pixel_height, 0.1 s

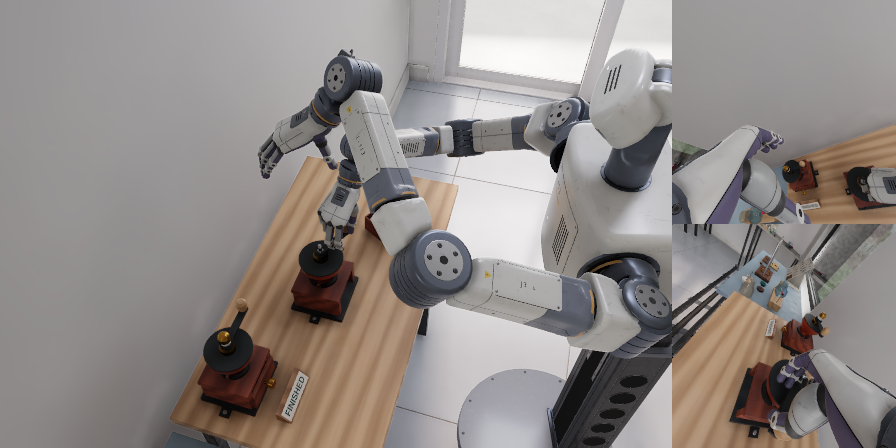R -44 1136 939, 0 100 0, -56 0 -83, 38, tips 15 20 124, 24 74 126, 6 73 125, -10 40 66, -22 39 59. L -110 787 828, 0 100 0, 100 0 -7, 96, tips 15 12 123, 21 -106 124, 4 -106 125, -13 -107 122, -28 -104 102. Base. Camera 1333, -4 76 65, 100 6 0

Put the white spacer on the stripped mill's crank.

R339232196500500500501t500500500i500500500m500500500r500500499l500500500 L300163545 B500500500
